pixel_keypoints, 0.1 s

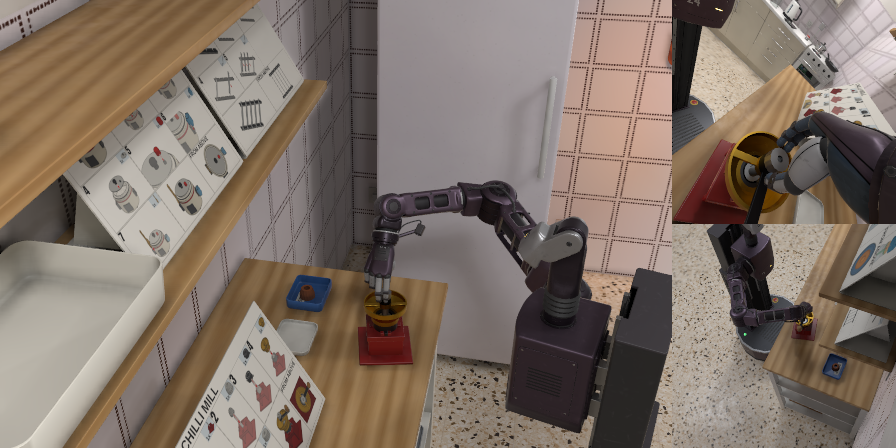R 116 161 1822, 2 85 53, -26 51 -82, 37, tips 12 15 104, 20 64 105, 6 64 106, -8 34 56, -18 33 50. Base. Camera 1281, -3 -85 -53

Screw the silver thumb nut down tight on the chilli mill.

R549537500550590499545609502t500503500i500498500m500497499r500500500l500500500 B500500500
